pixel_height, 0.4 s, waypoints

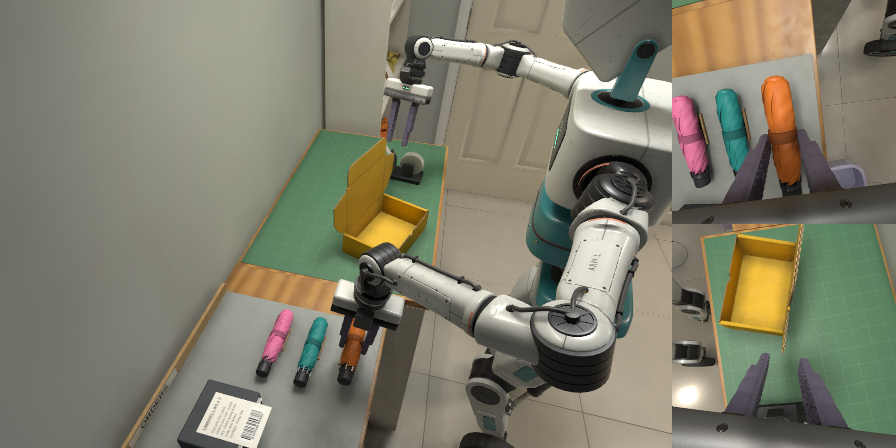R 189 624 1100, -16 95 -26, -83 2 55, 40. L 46 768 492, -14 99 4, 96 14 -25, 37. Base. Camera 851, 1 66 75, 100 -1 0

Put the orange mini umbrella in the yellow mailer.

R396139227 L356295134504511508494 B500500500
